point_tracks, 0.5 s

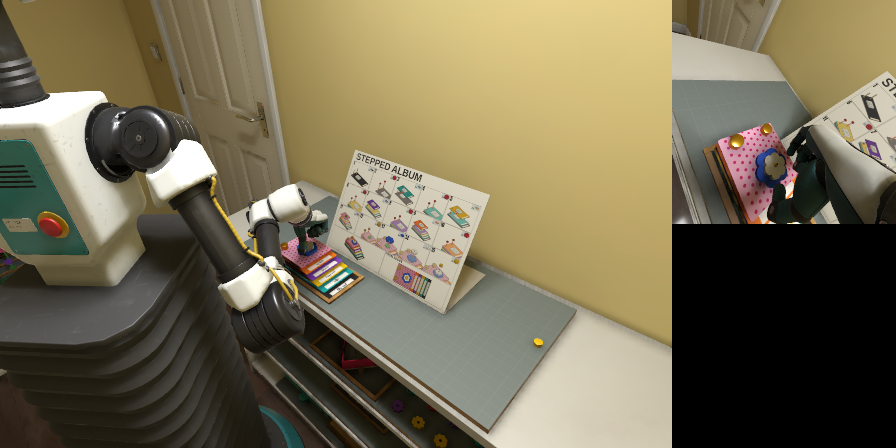R -74 54 1112, 8 83 56, 28 -56 78, 27, tips 16 18 106, 16 75 107, 6 43 74, -10 40 66, -22 40 58. Base. Camera 1558, -8 -83 -56
0: (302.2, 205.6, 1.045)
1: (305.0, 248.1, 1.093)
2: (310.7, 237.9, 1.130)
3: (0.016, 0.018, 0.106)
4: (0.016, 0.075, 0.107)
5: (0.006, 0.043, 0.074)
6: (-0.010, 0.040, 0.066)
7: (-0.022, 0.040, 0.058)
base: (0.000, 0.000, 0.000)

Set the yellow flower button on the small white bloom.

0: (302.5, 206.1, 1.042)
1: (305.2, 248.7, 1.091)
2: (310.9, 238.4, 1.127)
4: (0.016, 0.074, 0.107)
5: (0.006, 0.044, 0.073)
6: (-0.010, 0.040, 0.065)
7: (-0.021, 0.039, 0.060)
base: (-0.055, -0.041, -0.046)
